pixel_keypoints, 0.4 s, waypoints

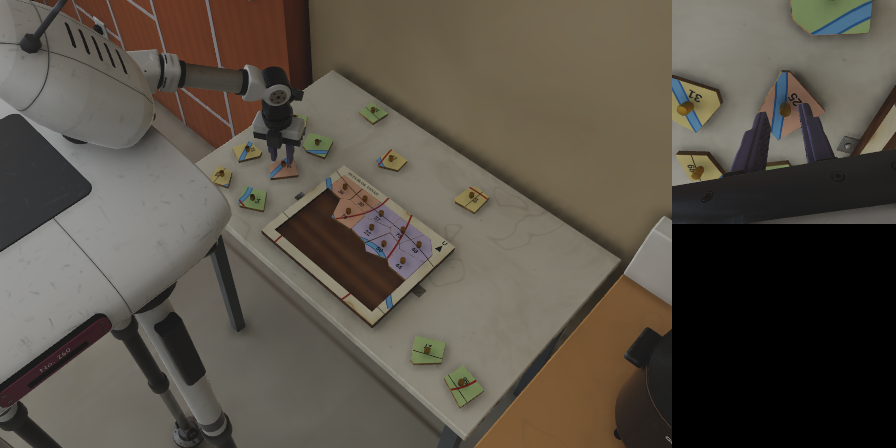R -129 -161 1580, 1 59 81, 97 21 -16, 30. Base. Camera 1223, -1 -59 -81

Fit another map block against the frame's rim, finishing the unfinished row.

R442353509437403509455408508 B500500500
